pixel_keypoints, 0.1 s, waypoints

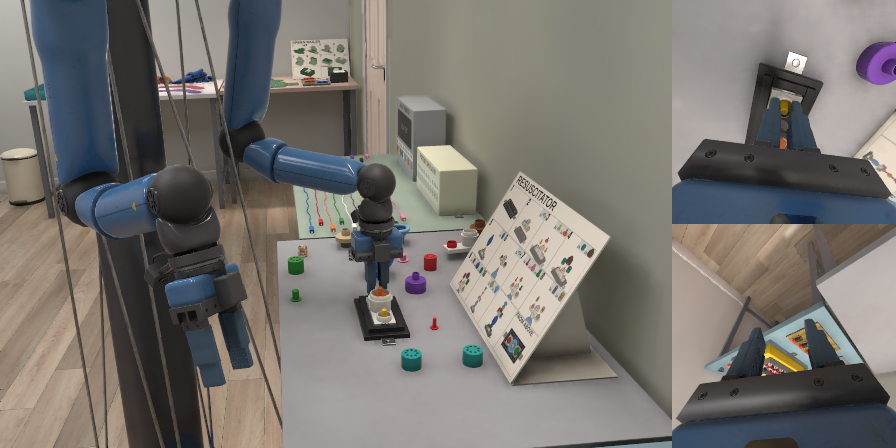R -136 179 850, 25 97 6, 42 -16 89, 52. L 83 132 1372, 3 94 33, 98 -9 18, 14. Base. Camera 623, -3 -94 -33

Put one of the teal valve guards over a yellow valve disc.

R367575500374727500407697500 L538489483547573483531576483 B500500500
